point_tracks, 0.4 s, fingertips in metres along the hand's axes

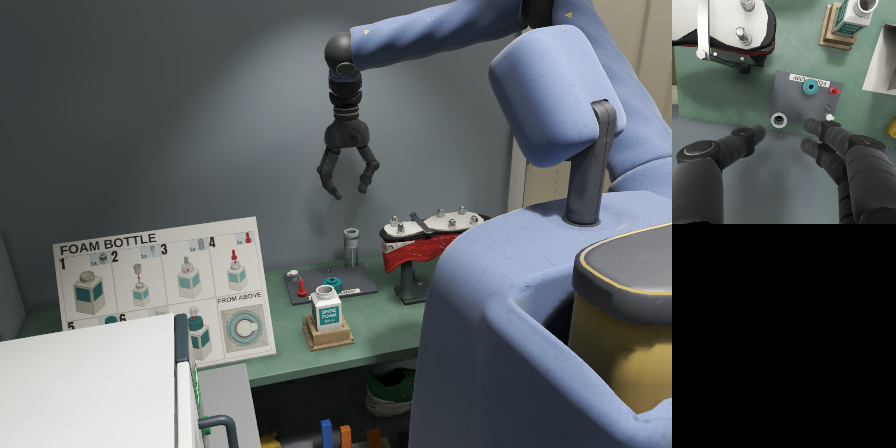R 32 -91 1482, 4 91 41, -94 18 -29, 47, tips 0 -36 177, 15 33 178, -15 34 178. Base. Camera 780, -5 -91 -41
0: (346.3, 140.0, 1.433)
1: (360.4, 184.5, 1.492)
2: (335.3, 188.8, 1.473)
3 thumb: (0.000, -0.036, 0.177)
4 index: (0.015, 0.033, 0.178)
5 middle: (-0.015, 0.034, 0.178)
base: (0.000, 0.000, 0.000)

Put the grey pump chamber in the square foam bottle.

0: (347.7, 151.5, 1.461)
1: (362.7, 194.5, 1.522)
2: (335.5, 199.2, 1.501)
3 thumb: (0.000, -0.039, 0.176)
4 index: (0.015, 0.038, 0.178)
5 middle: (-0.015, 0.038, 0.178)
